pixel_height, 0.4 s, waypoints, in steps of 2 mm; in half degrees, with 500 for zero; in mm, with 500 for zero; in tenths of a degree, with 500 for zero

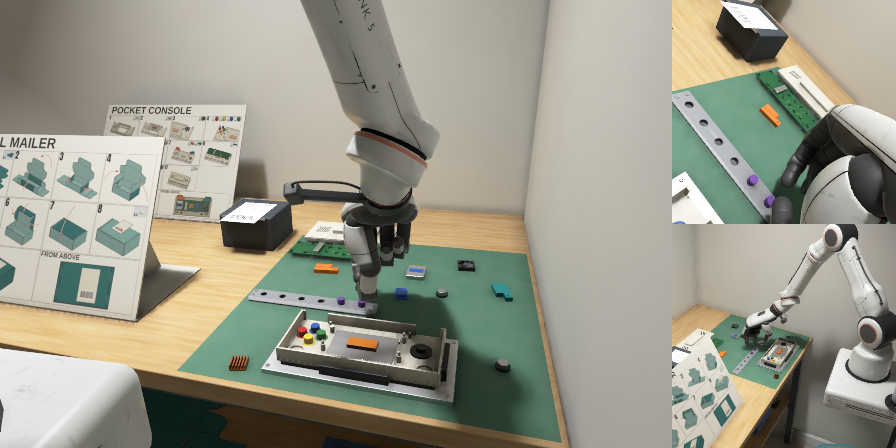R 30 359 637, 0 100 2, -5 -2 100, 2, tips 24 49 155, 25 84 157, 9 61 105, -14 57 94, -30 55 84. Base. Camera 1199, -1 36 93, 100 4 0

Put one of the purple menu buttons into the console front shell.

R362298411500500500499t500500500i500500500m500501500r500500500l500500500 B500500500
